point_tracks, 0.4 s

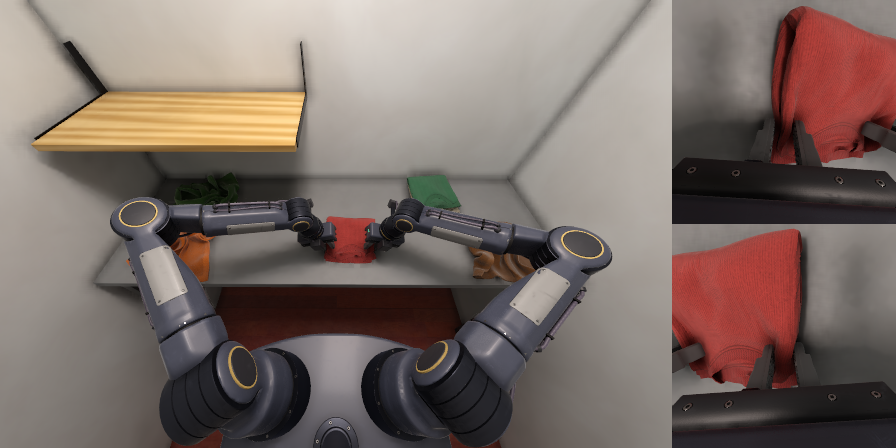R 118 76 762, -30 44 84, 95 19 24, 22. L -28 74 763, 31 44 84, 95 -19 -25, 22. Base. Head 0 52. Camera 1469, 0 -61 -79
0: (387.4, 231.0, 0.660)
1: (364.0, 244.4, 0.757)
2: (375.3, 246.5, 0.767)
10: (313.1, 230.3, 0.661)
11: (332.7, 243.8, 0.757)
12: (321.1, 245.8, 0.768)
base: (0.000, 0.000, 0.000)
head: (0.000, 0.908)

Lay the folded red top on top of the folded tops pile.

0: (385.9, 231.3, 0.661)
1: (363.9, 244.9, 0.758)
2: (372.8, 246.5, 0.766)
10: (314.6, 230.8, 0.662)
11: (332.8, 244.4, 0.760)
12: (323.6, 246.0, 0.768)
head: (0.002, 0.906)
